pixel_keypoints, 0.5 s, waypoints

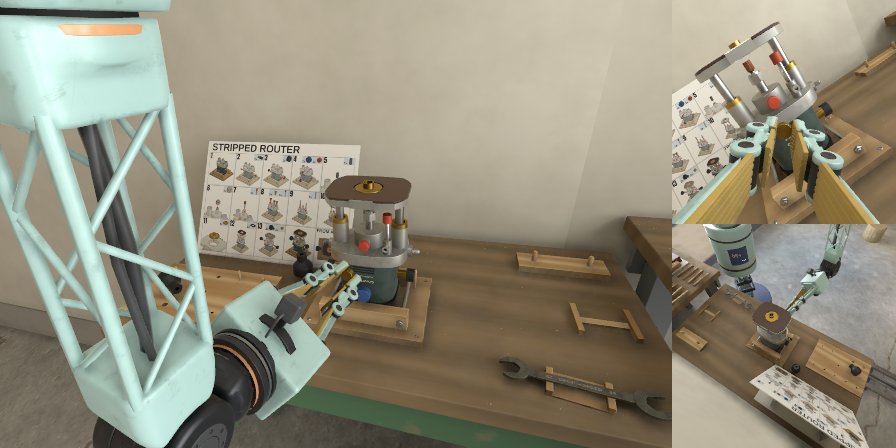R 9 91 621, 46 -26 85, 68 72 -14, 17. Base. Camera 1276, -6 -89 -45

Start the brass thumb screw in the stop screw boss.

R524634511533557509550567510
